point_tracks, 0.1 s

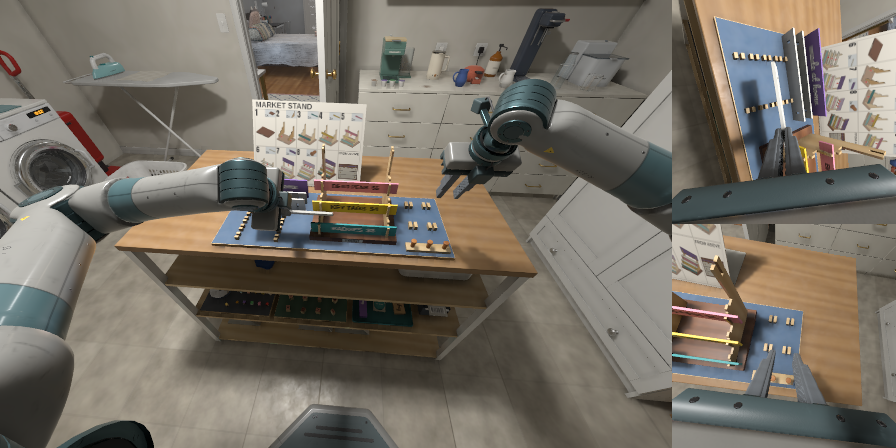R 287 -80 594, 4 33 94, 100 5 -6, 32. L -136 -37 633, 5 10 99, 6 -99 10, 5. Base. Head 4 45. Camera 1390, 0 -71 -71
0: (472.0, 164.8, 0.481)
1: (437.3, 191.0, 0.596)
2: (458.1, 191.9, 0.593)
10: (270.9, 200.8, 0.513)
11: (285.4, 204.8, 0.634)
12: (284.6, 213.9, 0.631)
base: (0.000, 0.000, 0.000)
head: (0.070, 0.784)

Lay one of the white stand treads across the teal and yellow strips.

0: (472.1, 164.8, 0.481)
1: (437.4, 191.0, 0.596)
2: (458.2, 191.9, 0.593)
10: (291.7, 217.0, 0.512)
11: (302.8, 208.8, 0.629)
12: (302.6, 216.2, 0.632)
